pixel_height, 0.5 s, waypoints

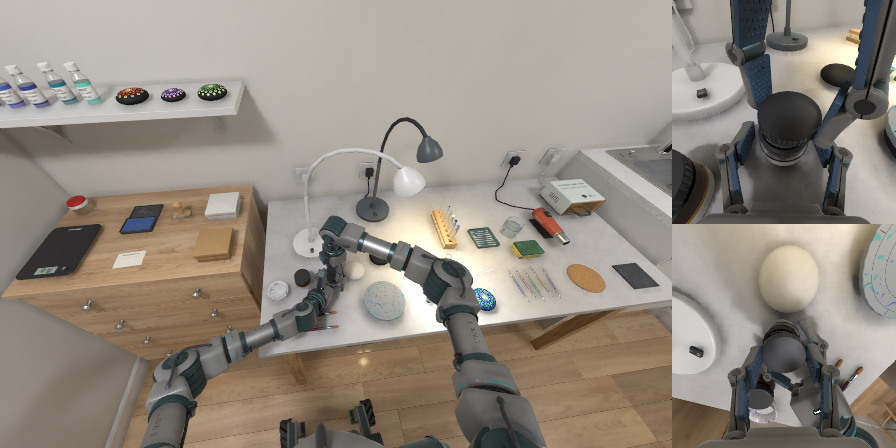R -6 776 472, 0 100 1, 52 1 -85, 55. L -7 827 477, 40 38 83, 90 0 -43, 72. Camera 848, 0 75 66, 100 0 0

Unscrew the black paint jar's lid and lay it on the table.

R349289059499577501486 L323284062494500503500
